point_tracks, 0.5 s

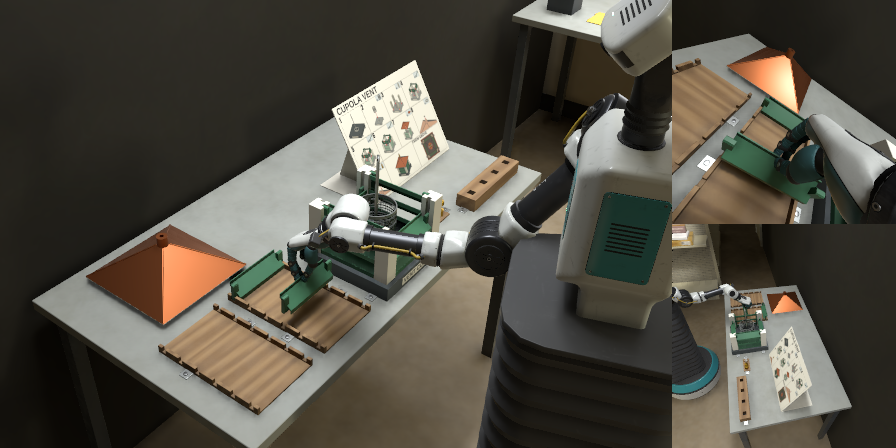R -80 119 1768, -9 87 49, -82 -34 46, 0, tips 15 39 124, 23 53 126, 6 52 125, -10 41 57, -22 41 51. Base. Camera 1222, 1 -81 -58
0: (304.0, 229.8, 1.710)
1: (304.1, 276.2, 1.764)
2: (297.1, 273.0, 1.773)
3: (0.015, 0.039, 0.124)
4: (0.023, 0.053, 0.126)
5: (0.006, 0.052, 0.125)
6: (-0.010, 0.041, 0.057)
7: (-0.022, 0.041, 0.051)
base: (0.000, 0.000, 0.000)

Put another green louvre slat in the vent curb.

0: (312.5, 199.9, 1.673)
1: (313.2, 247.3, 1.730)
2: (306.0, 244.2, 1.739)
3: (0.016, 0.049, 0.120)
4: (0.022, 0.047, 0.124)
5: (0.006, 0.048, 0.123)
6: (-0.010, 0.042, 0.057)
7: (-0.021, 0.041, 0.051)
